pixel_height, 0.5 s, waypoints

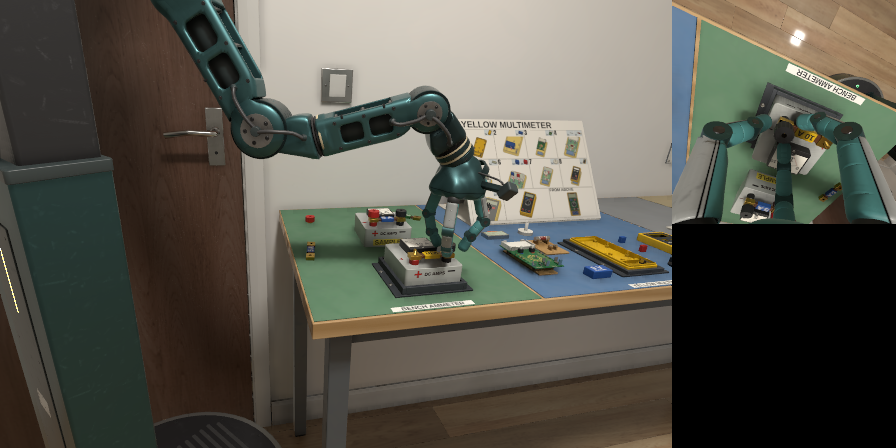R 214 268 651, 0 100 0, -99 0 -11, 35, tips 0 -25 152, 22 13 152, -23 13 153. Base. Camera 352, 1 34 94, 100 -3 0

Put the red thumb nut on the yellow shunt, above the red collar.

R449237095500492500503t500498500i501501500m499501500 B500500500
